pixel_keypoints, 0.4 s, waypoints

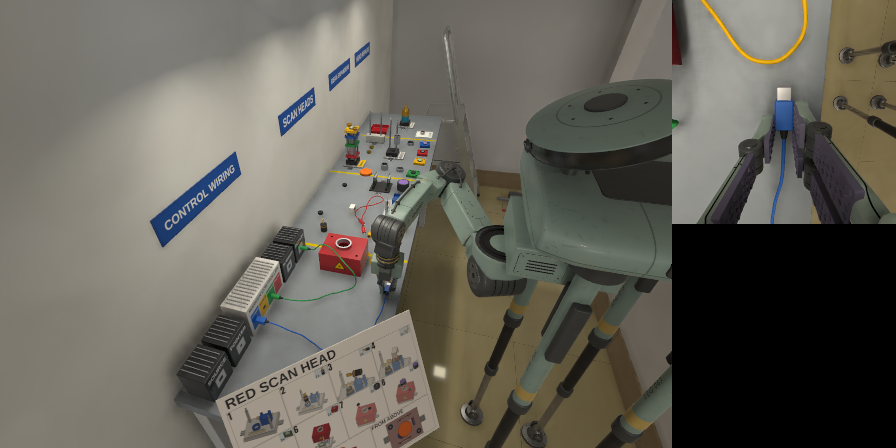R 153 196 1040, 9 73 68, 95 13 -27, 16. Base. Camera 1672, -5 -79 -61

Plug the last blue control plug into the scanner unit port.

R554536425545582421552584427
